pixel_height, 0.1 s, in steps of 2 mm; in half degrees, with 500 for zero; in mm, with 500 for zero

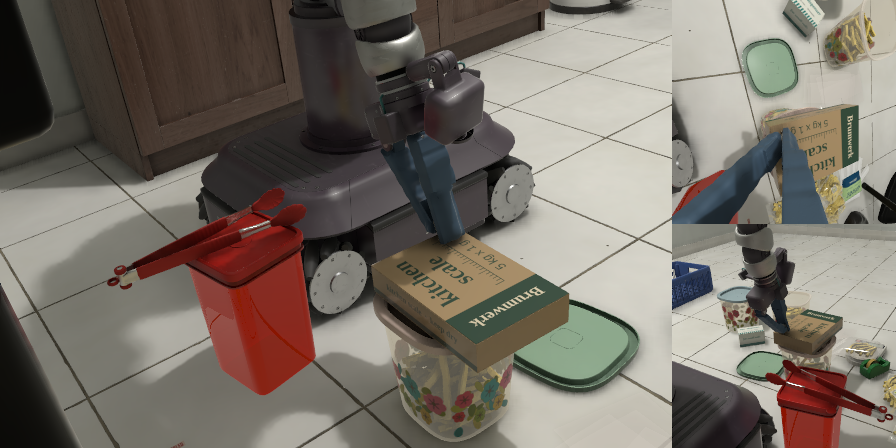R 80 500 816, 20 93 -30, 52 -36 -78, 1. Camera 729, -7 50 86, 99 13 0

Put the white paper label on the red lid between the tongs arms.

R447229116500500500499
